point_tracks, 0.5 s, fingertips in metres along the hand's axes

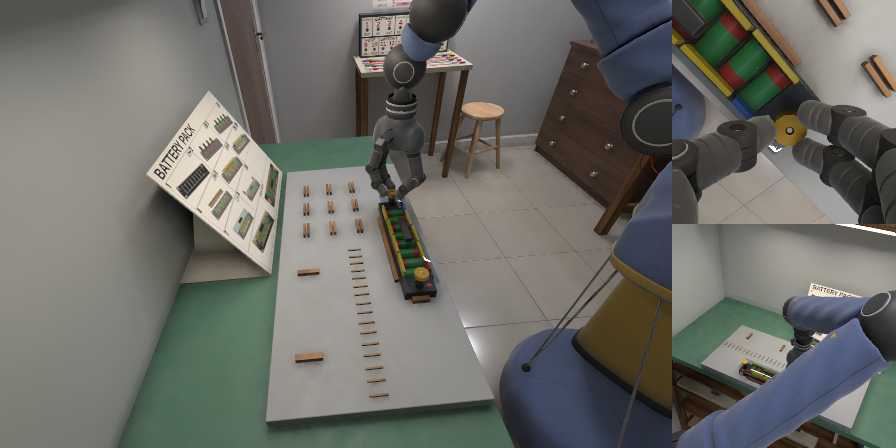R 137 -82 744, 5 77 64, -77 -38 51, 13, tips 0 -17 176, 15 19 178, -15 17 177. Base. Camera 1332, -5 -77 -64
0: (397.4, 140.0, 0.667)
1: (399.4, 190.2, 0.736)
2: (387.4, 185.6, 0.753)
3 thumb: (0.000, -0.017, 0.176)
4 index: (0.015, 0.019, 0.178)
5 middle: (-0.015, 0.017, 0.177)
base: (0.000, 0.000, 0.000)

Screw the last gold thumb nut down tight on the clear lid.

0: (395.8, 141.0, 0.666)
1: (392.6, 191.2, 0.735)
2: (391.1, 186.4, 0.751)
3 thumb: (0.000, -0.008, 0.172)
4 index: (0.015, 0.013, 0.176)
5 middle: (-0.015, 0.011, 0.175)
